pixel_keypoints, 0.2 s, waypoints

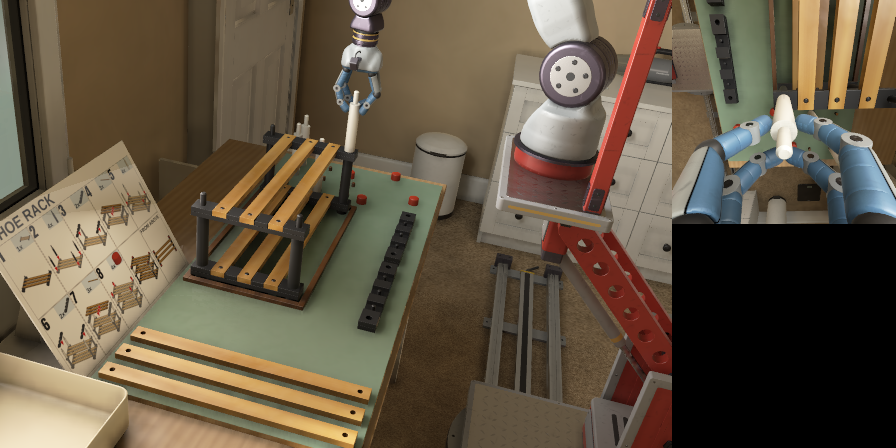R 49 -283 1665, -11 86 50, -96 -22 17, 23, tips 18 -19 147, 18 20 147, -18 7 142, -18 -7 142. Base. Camera 855, 11 -87 -49

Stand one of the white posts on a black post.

R527233493532310492509304493t500493500i500506501m500514504r500486504
